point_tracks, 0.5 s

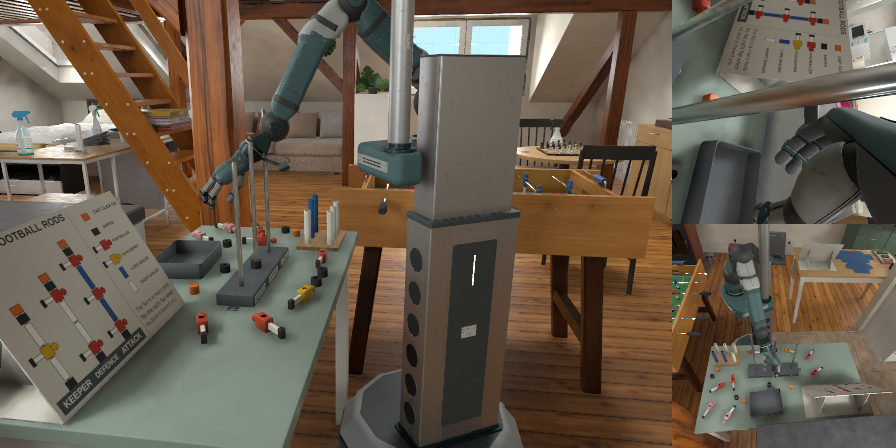R -297 -60 1288, -37 73 57, -67 22 -71, 44, tips 15 17 124, 21 76 125, 4 76 125. Base. Camera 504, 0 -96 -28
0: (231.7, 162.7, 1.220)
1: (230.3, 197.7, 1.311)
2: (209.8, 202.2, 1.266)
3: (0.015, 0.017, 0.124)
4: (0.021, 0.076, 0.125)
5: (0.004, 0.076, 0.125)
base: (0.000, 0.000, 0.000)

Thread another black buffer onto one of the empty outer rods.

0: (233.7, 192.7, 1.240)
1: (232.2, 225.2, 1.331)
2: (212.0, 230.6, 1.286)
3: (0.015, 0.018, 0.125)
